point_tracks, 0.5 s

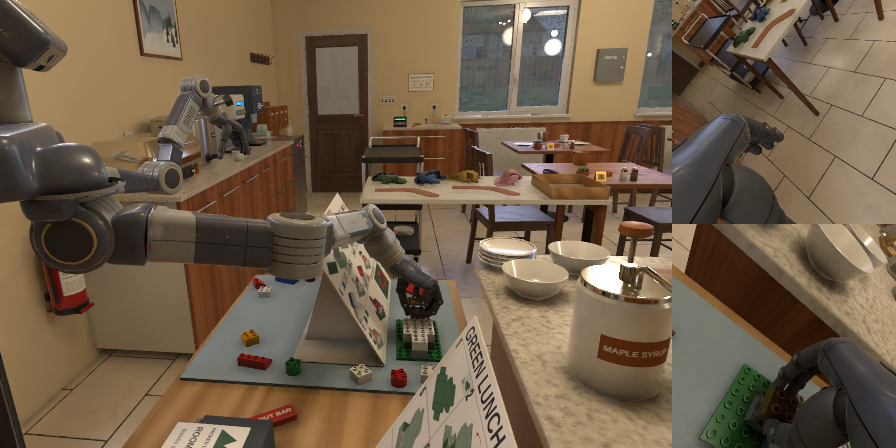R 184 195 1015, 3 96 28, 99 0 -11, 25, tips 15 27 124, 23 67 125, 6 67 125, -10 42 56, -22 42 51. L -332 -230 1468, 3 96 28, -55 25 -79, 96, tips 15 12 123, 21 -106 124, 4 -106 125, -13 -107 122, -28 -104 102. Base. Camera 548, -3 -96 -29
0: (417.8, 259.5, 0.981)
1: (406.3, 309.0, 1.017)
2: (426.7, 309.5, 1.012)
3: (0.015, 0.027, 0.124)
4: (0.023, 0.067, 0.125)
5: (0.006, 0.067, 0.125)
6: (-0.010, 0.042, 0.056)
7: (-0.022, 0.042, 0.051)
10: (229.8, 114.6, 1.434)
11: (219.8, 154.7, 1.422)
12: (245.8, 150.2, 1.514)
13: (0.015, 0.012, 0.123)
14: (0.021, -0.106, 0.124)
15: (0.004, -0.106, 0.125)
16: (-0.013, -0.107, 0.122)
17: (-0.028, -0.104, 0.102)
base: (0.000, 0.000, 0.000)

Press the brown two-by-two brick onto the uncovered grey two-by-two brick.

0: (417.8, 264.2, 0.984)
1: (409.7, 313.4, 1.020)
2: (423.3, 313.8, 1.017)
3: (0.018, 0.058, 0.112)
4: (0.022, 0.052, 0.120)
5: (0.005, 0.050, 0.118)
7: (-0.021, 0.042, 0.051)
10: (229.7, 114.6, 1.433)
11: (219.7, 154.7, 1.422)
12: (245.8, 150.2, 1.514)
